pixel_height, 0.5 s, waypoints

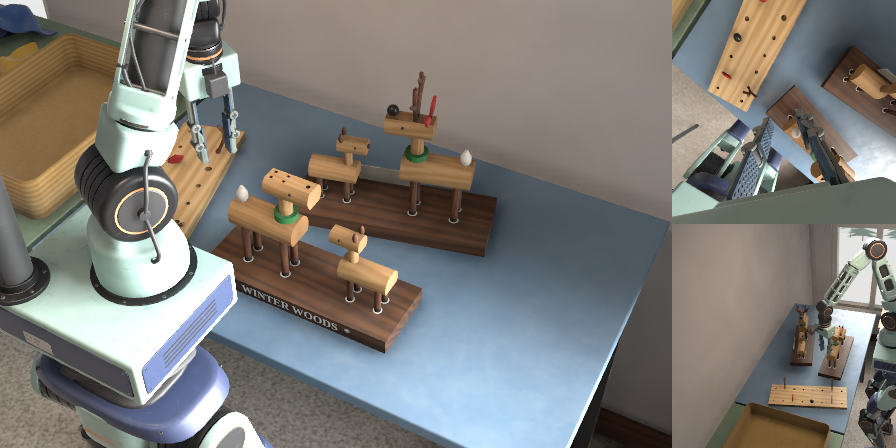R -225 965 1247, 1 100 -1, 85 0 52, 40. Base. Camera 1208, -1 68 73, 100 2 0

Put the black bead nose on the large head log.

R156157139501566500500 B500500500
